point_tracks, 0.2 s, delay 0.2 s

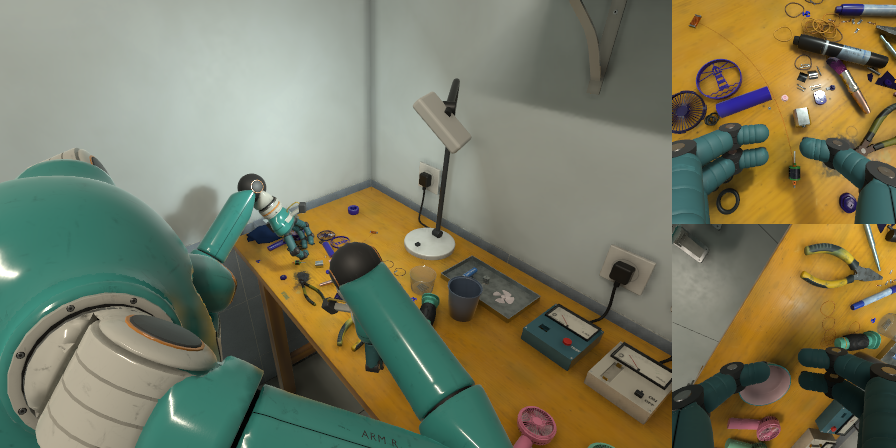R 85 215 710, 25 66 71, 25 -75 62, 24, tips 0 -21 129, 12 20 130, -12 20 130. L -75 73 1104, 59 71 39, -9 54 -84, 26, tips 0 22 130, 12 -21 130, -12 -21 130. Camera 690, -5 -84 -54
0: (370.2, 309.7, 0.625)
1: (380.5, 355.7, 0.696)
2: (384.7, 332.8, 0.723)
3: (0.000, -0.021, 0.129)
4: (0.012, 0.020, 0.130)
5: (-0.012, 0.020, 0.130)
10: (279.9, 218.7, 1.058)
11: (306.6, 254.5, 1.085)
12: (309.0, 244.6, 1.124)
13: (0.000, 0.022, 0.130)
14: (0.012, -0.021, 0.130)
15: (-0.012, -0.021, 0.130)

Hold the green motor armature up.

0: (370.3, 309.9, 0.625)
1: (380.5, 356.0, 0.696)
2: (384.8, 332.9, 0.724)
10: (280.7, 217.9, 1.054)
11: (305.2, 255.0, 1.084)
12: (307.7, 245.1, 1.123)
